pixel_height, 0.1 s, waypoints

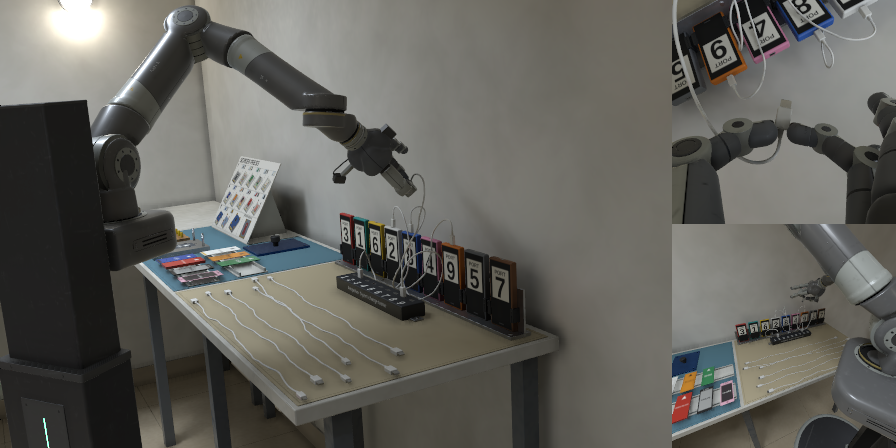R 143 238 1614, 61 63 47, -21 -45 87, 8, tips 0 -19 159, 30 94 176, 0 13 161, -30 107 171. Base. Camera 537, -1 19 98, 100 7 0

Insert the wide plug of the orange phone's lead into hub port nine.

R409231191468481481492t500516490m500476484r500500500 B500500500
